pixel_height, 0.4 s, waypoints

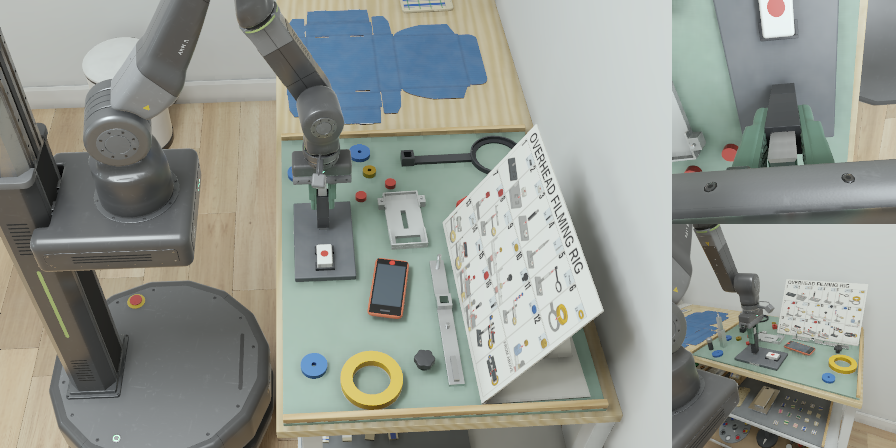R -34 1186 1103, 0 100 -1, -100 0 -5, 23. Base. Camera 1285, -1 75 66, 100 1 0

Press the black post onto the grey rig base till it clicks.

R321204090501501500477 B500500500
